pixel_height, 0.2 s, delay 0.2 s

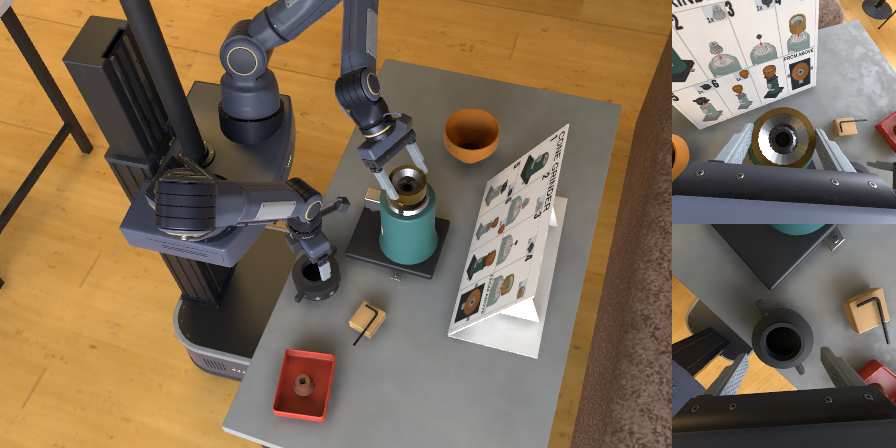R -179 1396 817, 0 100 0, 54 0 -84, 94. L 33 1250 904, 40 82 -41, -71 0 -70, 78. Base. Camera 1503, -8 84 54, 100 9 0

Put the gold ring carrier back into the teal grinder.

R312257106 L406181246500500500490 B500500500
